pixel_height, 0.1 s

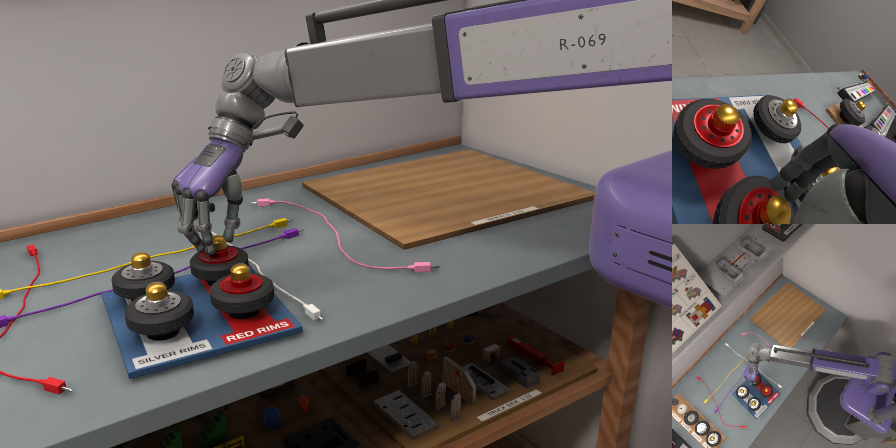R -180 368 876, -1 100 1, -58 0 -82, 29, tips 15 26 122, 24 70 123, 6 70 122, -9 31 78, -19 32 70. Base. Camera 447, -1 37 93, 100 3 0

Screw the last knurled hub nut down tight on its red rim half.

R215238080499447499499t500500500i500501501m500499500r500500499l501500500
